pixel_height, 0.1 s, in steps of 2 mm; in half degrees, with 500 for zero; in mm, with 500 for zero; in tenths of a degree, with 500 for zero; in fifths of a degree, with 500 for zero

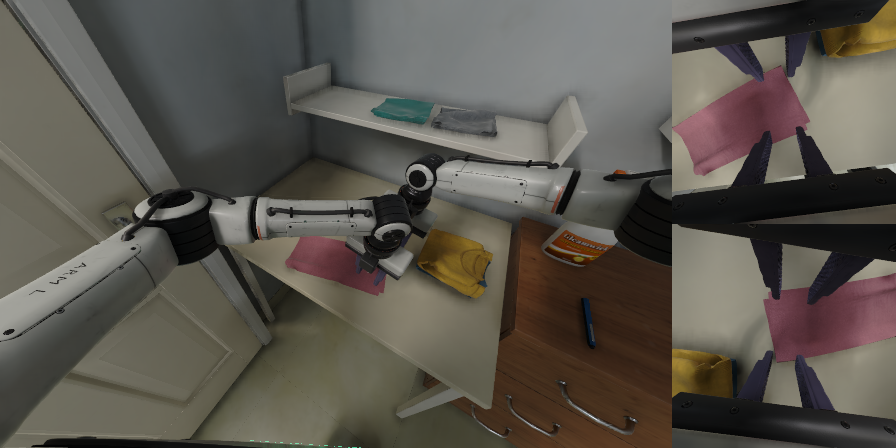R 149 502 397, -11 99 6, -80 -13 59, 39. L 84 503 310, 0 98 21, 80 13 -58, 42. Base. Head 3 46. Camera 1373, 0 72 70, 100 0 0

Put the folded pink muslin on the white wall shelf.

R386246431499488497503 L372275431498488498500 E500500
